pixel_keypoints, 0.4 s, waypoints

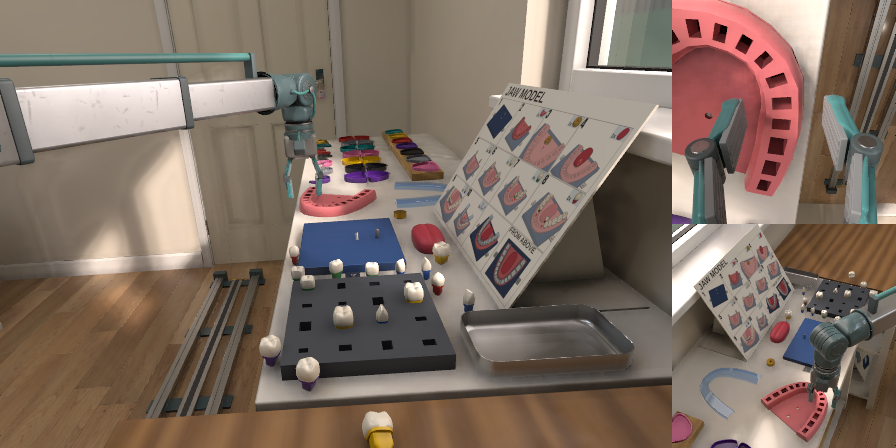R -74 -79 1030, 6 93 36, -99 10 -8, 53. Base. Camera 338, -6 -93 -36

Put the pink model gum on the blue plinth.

R465390512484462511454466511
